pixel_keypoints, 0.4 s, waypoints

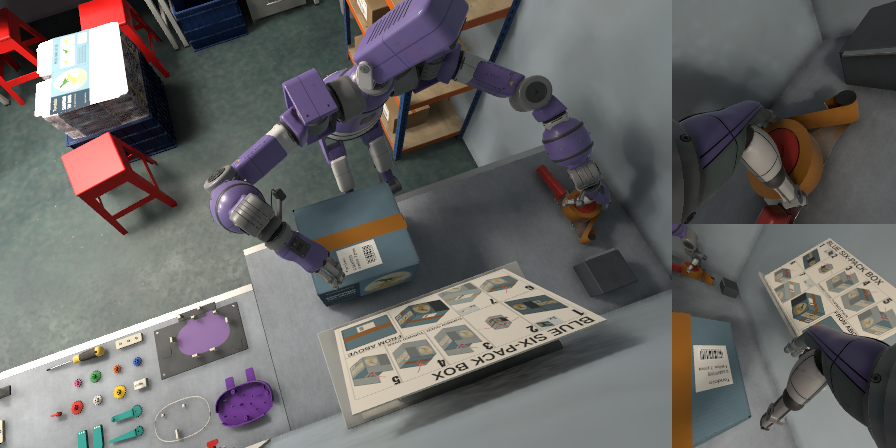R -40 101 898, 16 48 86, 87 34 -36, 96, tips 15 -12 123, 21 104 125, 4 107 125, -13 106 122. L 849 -60 1297, 4 33 94, -99 -11 8, 96, tips 15 13 121, 22 -103 124, 3 -102 127, -12 -100 123. Base. Camera 2097, -8 -34 -94

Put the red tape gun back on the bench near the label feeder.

R471529500462548500504576500t500500500i500502499m500500500r500499500 L765453505728471505759476505t499486503i498509502m501514500r501503501 B500500500
